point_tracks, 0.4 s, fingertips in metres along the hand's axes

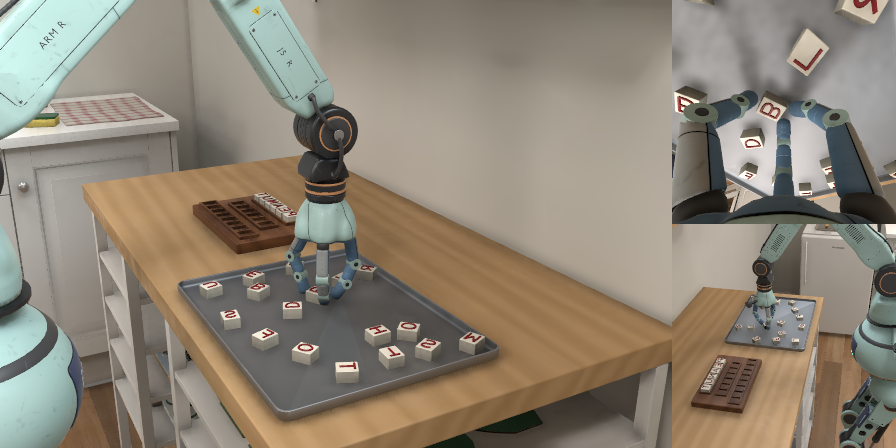R -15 103 1135, 0 94 33, 82 19 -55, 32, tips 0 -42 147, 13 7 147, -13 7 147. Base. Camera 1377, -1 -94 -33
0: (324.7, 215.8, 1.096)
1: (311.6, 286.6, 1.149)
2: (339.1, 294.7, 1.121)
3 thumb: (0.000, -0.042, 0.147)
4 index: (0.013, 0.007, 0.147)
5 middle: (-0.013, 0.007, 0.147)
base: (0.000, 0.000, 0.000)

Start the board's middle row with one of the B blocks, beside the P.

0: (324.6, 215.8, 1.096)
1: (314.6, 287.4, 1.146)
2: (335.9, 293.7, 1.124)
3 thumb: (0.000, -0.033, 0.147)
4 index: (0.009, 0.005, 0.147)
5 middle: (-0.008, 0.005, 0.147)
